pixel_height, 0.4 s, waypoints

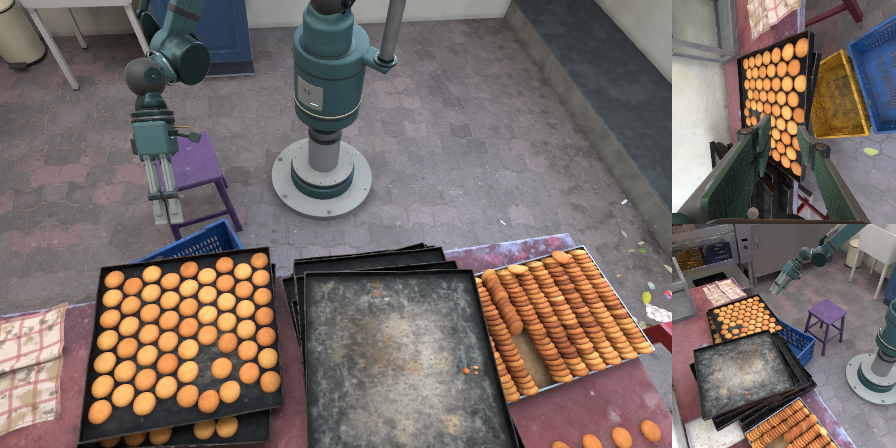R -338 808 500, 13 71 -69, -12 71 70, 45. Camera 991, 6 86 51, 100 -7 0

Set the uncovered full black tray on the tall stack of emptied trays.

R180230100
